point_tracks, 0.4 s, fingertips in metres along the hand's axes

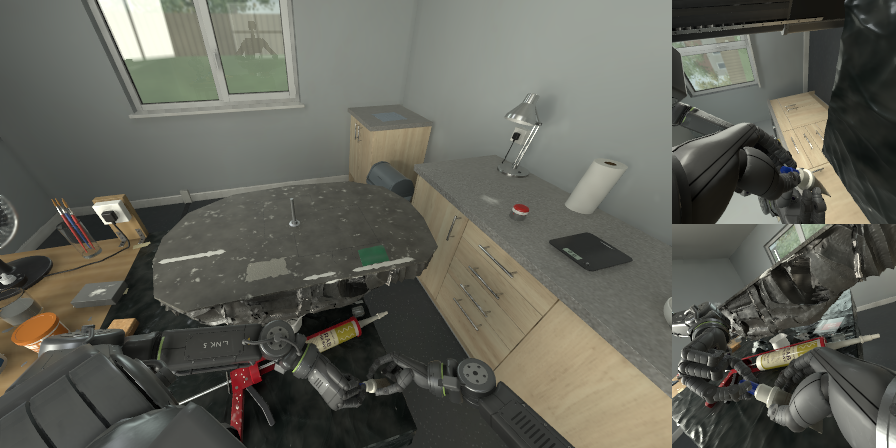R 88 350 550, -84 54 -6, -38 -52 76, 18, tips 12 24 104, 20 54 105, 5 54 105, -9 36 47, -18 35 43. L 47 342 525, 80 27 54, -34 -54 77, 2, tips 17 -30 104, 20 -46 106, 5 -45 105, -8 -35 47, -18 -34 43. Camera 1602, 0 -79 -62
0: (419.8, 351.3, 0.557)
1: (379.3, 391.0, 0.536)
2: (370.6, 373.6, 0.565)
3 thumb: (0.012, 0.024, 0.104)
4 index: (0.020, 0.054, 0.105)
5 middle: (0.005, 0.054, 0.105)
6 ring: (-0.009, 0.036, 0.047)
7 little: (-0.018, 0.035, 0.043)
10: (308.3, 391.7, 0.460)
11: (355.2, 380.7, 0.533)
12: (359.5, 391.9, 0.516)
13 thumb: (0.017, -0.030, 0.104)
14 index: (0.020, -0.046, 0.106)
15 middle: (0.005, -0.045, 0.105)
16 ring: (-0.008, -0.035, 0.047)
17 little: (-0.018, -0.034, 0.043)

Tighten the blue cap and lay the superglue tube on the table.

0: (409.2, 339.4, 0.586)
1: (378.3, 385.2, 0.542)
2: (371.5, 377.4, 0.561)
3 thumb: (0.014, 0.038, 0.099)
4 index: (0.018, 0.048, 0.104)
5 middle: (0.005, 0.047, 0.102)
10: (307.9, 390.7, 0.461)
11: (357.4, 380.2, 0.528)
12: (356.2, 390.9, 0.523)
13 thumb: (0.013, -0.038, 0.101)
14 index: (0.018, -0.040, 0.103)
15 middle: (0.005, -0.042, 0.104)
16 ring: (-0.008, -0.036, 0.047)
17 little: (-0.018, -0.035, 0.043)
